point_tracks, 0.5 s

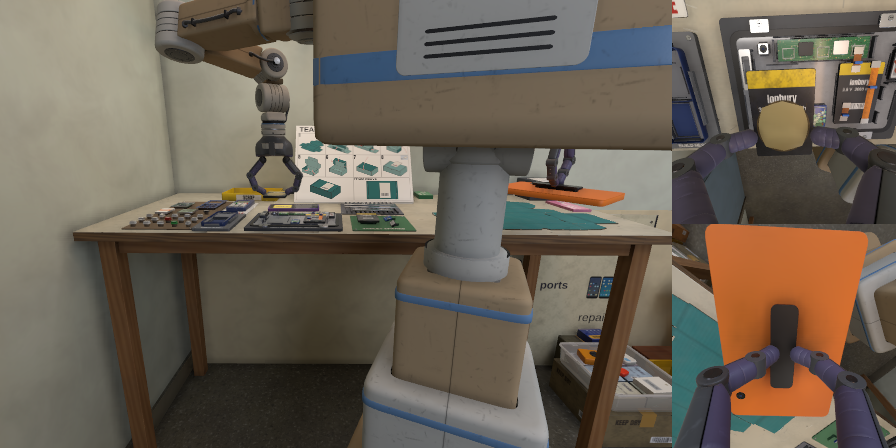R 488 -97 752, -1 97 25, -80 15 -58, 10, tips 0 -13 144, 0 14 145. L -155 -76 883, -1 97 25, 100 1 1, 47, tips 0 32 132, 0 -32 132. Base. Camera 1029, 1 -97 -25
0: (566.2, 122.2, 0.722)
1: (559.4, 178.5, 0.761)
2: (553.7, 179.4, 0.743)
3: (0.000, -0.013, 0.144)
4: (0.000, 0.014, 0.145)
10: (273.1, 146.2, 0.853)
11: (288.0, 193.8, 0.884)
12: (261.9, 193.7, 0.883)
13: (0.000, 0.032, 0.132)
14: (0.000, -0.032, 0.132)
base: (0.000, 0.000, 0.000)

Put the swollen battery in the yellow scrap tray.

0: (566.1, 122.1, 0.722)
1: (558.4, 178.5, 0.758)
2: (554.6, 179.2, 0.746)
3: (0.000, 0.023, 0.119)
4: (0.000, -0.035, 0.103)
10: (273.6, 144.5, 0.852)
11: (285.5, 192.2, 0.882)
12: (265.1, 192.0, 0.882)
13: (0.000, 0.021, 0.127)
14: (0.000, -0.013, 0.124)
base: (0.000, 0.001, -0.001)
